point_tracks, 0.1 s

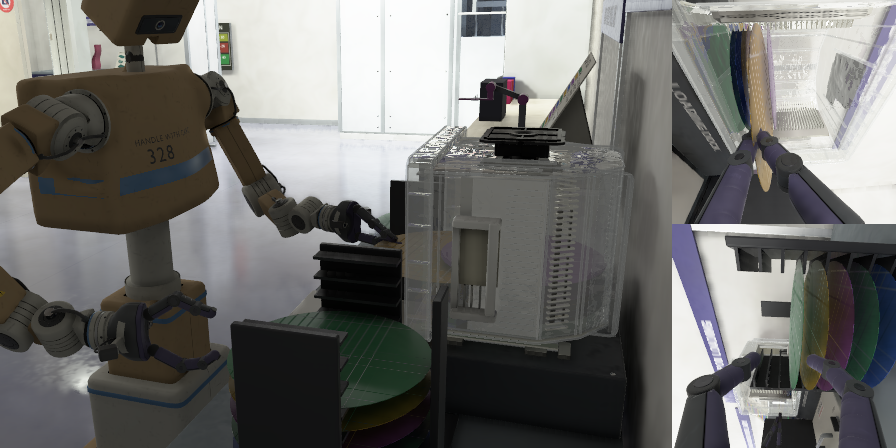R -191 165 1010, 99 1 -12, 2 96 29, 53, tips 0 -35 146, 0 34 147. L 115 9 1390, 77 12 -63, -6 -96 -26, 0, tips 0 -24 142, 0 -35 158. Base. Camera 1455, -2 -96 -29
0: (130.6, 330.6, 1.024)
1: (205.6, 310.8, 0.999)
2: (209.3, 355.2, 1.020)
3: (0.000, -0.035, 0.146)
4: (0.000, 0.034, 0.147)
10: (345.7, 220.1, 1.465)
11: (390.8, 222.5, 1.387)
12: (391.1, 231.8, 1.392)
13: (0.000, -0.024, 0.142)
14: (0.000, -0.035, 0.158)
base: (0.000, 0.000, 0.000)

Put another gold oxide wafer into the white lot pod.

0: (135.8, 330.6, 1.023)
1: (211.0, 310.6, 0.999)
2: (214.5, 355.4, 1.020)
4: (0.000, 0.035, 0.147)
10: (346.6, 219.4, 1.464)
11: (391.7, 221.5, 1.386)
12: (392.1, 230.9, 1.391)
13: (0.000, -0.060, 0.104)
14: (0.000, 0.030, 0.136)
